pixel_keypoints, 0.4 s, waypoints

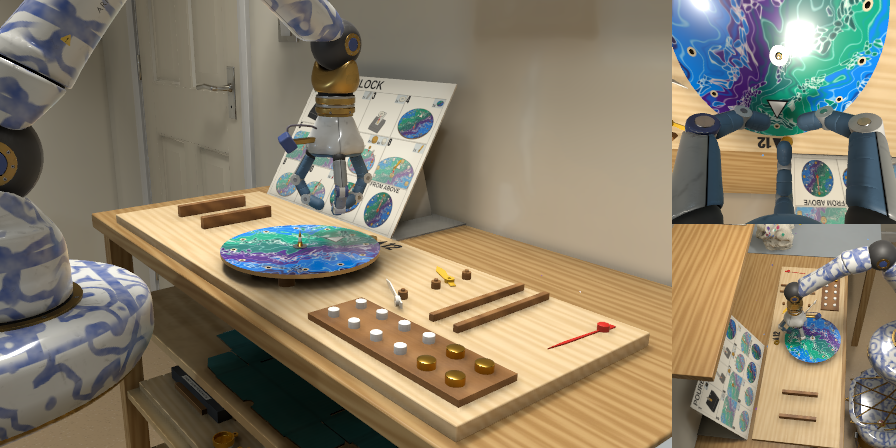R -3 -21 1043, -1 96 27, -17 -27 95, 33, tips 0 -25 132, 21 12 132, -21 12 132. Base. Camera 355, -1 -96 -28

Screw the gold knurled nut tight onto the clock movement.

R535368557539482559529471552t500500500i500500500m500500500 B500500500
